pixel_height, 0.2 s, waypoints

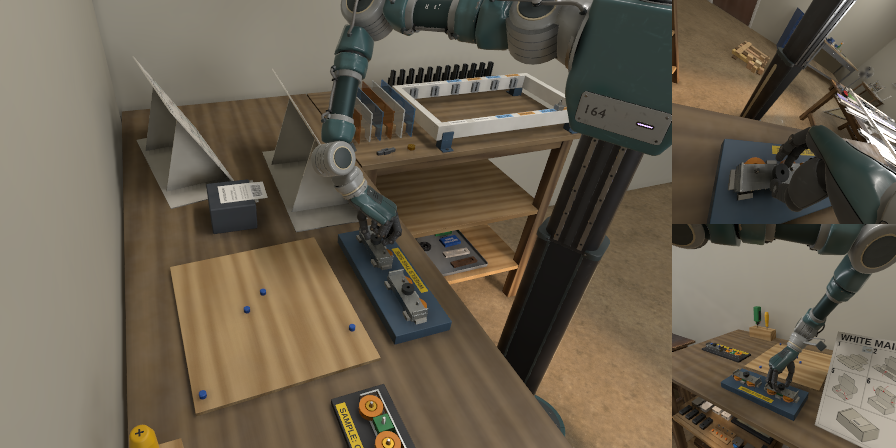R 122 689 868, 1 100 0, 98 -1 -19, 25, tips 16 27 124, 24 68 126, 5 67 124, -10 42 56, -22 42 51. Base. Camera 754, 3 60 80, 100 -4 0

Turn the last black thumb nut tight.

R376236065500441500501t500500500i500500500m500500500r500500500l500500500 B500500500
